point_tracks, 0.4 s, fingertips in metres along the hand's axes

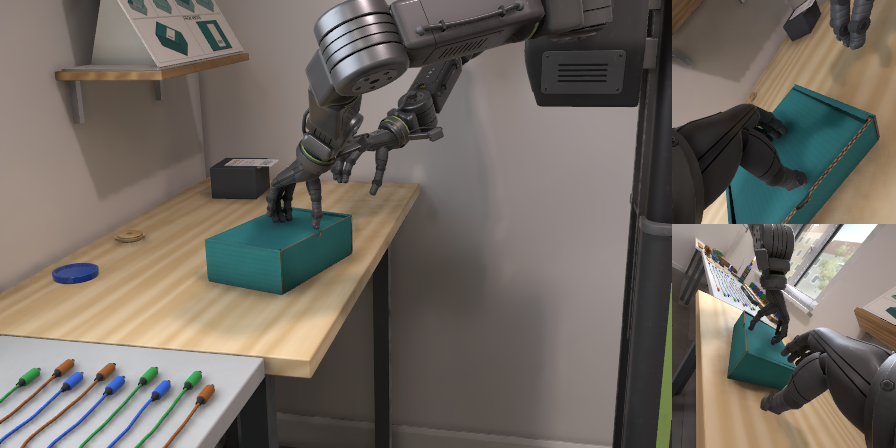R 43 -75 1450, -29 95 -7, -75 -28 -60, 60, tips 12 3 105, 18 76 105, 3 75 106, -11 76 102, -23 78 91. L -60 -9 1333, 2 96 28, 73 18 -66, 57, tips 13 -4 104, 17 -73 105, 3 -74 105, -11 -76 102, -23 -77 91. Base. Camera 1221, -3 -96 -28
0: (377.0, 121.0, 1.459)
1: (373.9, 188.8, 1.474)
2: (342.1, 175.5, 1.426)
3 thumb: (0.012, 0.003, 0.105)
4 index: (0.018, 0.076, 0.105)
5 middle: (0.003, 0.075, 0.106)
6 ring: (-0.011, 0.076, 0.102)
7 little: (-0.023, 0.078, 0.091)
10: (297.1, 148.2, 1.299)
11: (315.6, 221.8, 1.308)
12: (284.0, 213.9, 1.359)
13 thumb: (0.013, -0.004, 0.104)
14 index: (0.017, -0.073, 0.105)
15 middle: (0.003, -0.074, 0.105)
16 ring: (-0.011, -0.076, 0.102)
17 little: (-0.023, -0.077, 0.091)
base: (0.000, 0.000, 0.000)

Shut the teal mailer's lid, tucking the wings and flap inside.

0: (379.1, 119.9, 1.467)
1: (376.1, 187.3, 1.482)
2: (344.6, 174.0, 1.434)
3 thumb: (0.013, 0.003, 0.105)
5 middle: (0.003, 0.076, 0.106)
10: (296.3, 141.8, 1.296)
11: (316.1, 215.8, 1.303)
12: (282.4, 207.9, 1.357)
13 thumb: (0.012, -0.004, 0.104)
14 index: (0.018, -0.077, 0.105)
15 middle: (0.003, -0.077, 0.106)
17 little: (-0.023, -0.078, 0.091)
